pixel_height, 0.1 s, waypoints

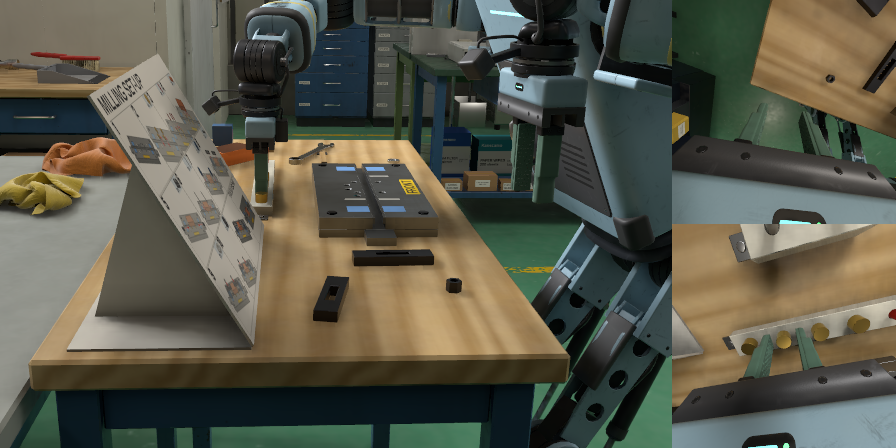R -121 341 1314, 0 100 1, -6 -1 100, 33. L 217 213 837, 0 100 0, -21 0 98, 44. Base. Camera 375, 1 30 95, 100 -2 0

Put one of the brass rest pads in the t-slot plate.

R260186031 L531184163500500500500 B500500500
